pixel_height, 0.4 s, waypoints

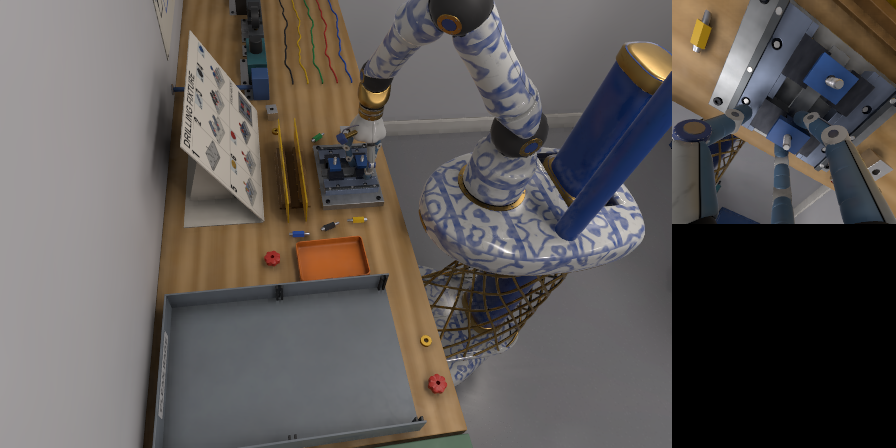R 133 856 862, -1 99 -10, -20 9 97, 47, tips 0 -49 147, 21 10 152, -20 8 151. Base. Camera 910, 6 79 61, 100 -7 0

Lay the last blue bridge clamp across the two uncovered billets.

R361161054500500500514t500500500i508506499m490508499 B500500500
